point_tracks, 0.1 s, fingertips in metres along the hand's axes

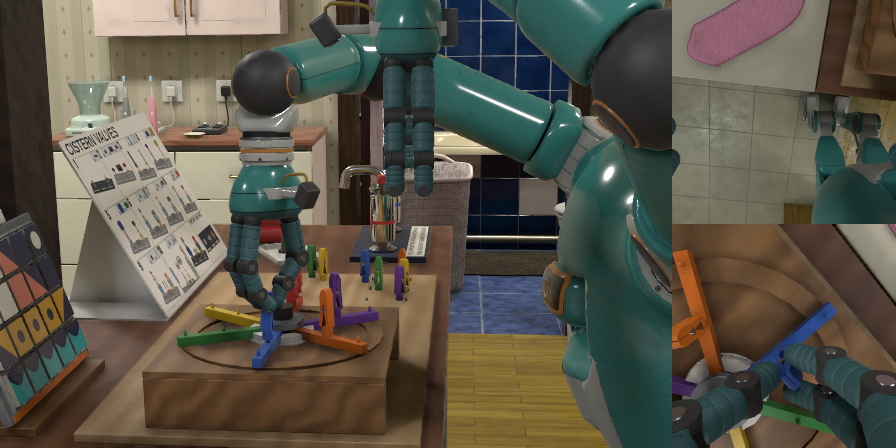R -74 80 1191, 1 99 11, -73 8 -67, 1, tips 0 -10 145, 12 9 147, -12 6 146. L 63 -52 935, 1 98 21, 5 -21 98, 126, tips 0 75 145, 12 -74 147, -12 -74 147. Base. Camera 466, -2 -98 -20
0: (266.3, 187.0, 1.178)
1: (275.4, 293.7, 1.198)
2: (260.7, 296.1, 1.184)
3 thumb: (0.000, -0.010, 0.145)
4 index: (0.012, 0.009, 0.147)
5 middle: (-0.012, 0.006, 0.146)
10: (407.1, 22.8, 0.910)
11: (406.3, 151.0, 1.006)
12: (408.4, 176.7, 0.863)
13 thumb: (0.000, 0.075, 0.145)
14 index: (0.012, -0.074, 0.147)
15 middle: (-0.012, -0.074, 0.147)
base: (0.000, 0.000, 0.000)

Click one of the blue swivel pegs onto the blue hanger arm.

0: (265.4, 198.6, 1.179)
1: (274.4, 305.0, 1.199)
2: (260.5, 307.4, 1.186)
3 thumb: (0.000, 0.007, 0.137)
4 index: (0.012, -0.010, 0.139)
5 middle: (-0.012, -0.004, 0.142)
10: (406.3, 23.2, 0.910)
11: (405.6, 151.4, 1.006)
12: (407.6, 177.1, 0.863)
